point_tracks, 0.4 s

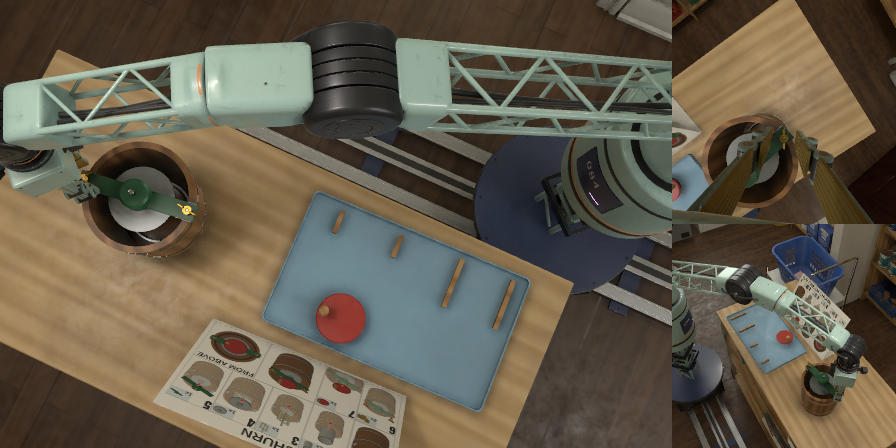R -450 -84 1292, -1 14 99, -39 -91 13, 44. Base. Camera 1506, 1 -14 -99
0: (54.7, 160.1, 1.173)
1: (86.2, 192.1, 1.288)
2: (73.5, 159.3, 1.296)
base: (0.000, 0.000, 0.000)

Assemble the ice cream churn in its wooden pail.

0: (54.5, 160.0, 1.173)
1: (95.1, 184.6, 1.290)
2: (64.5, 166.6, 1.294)
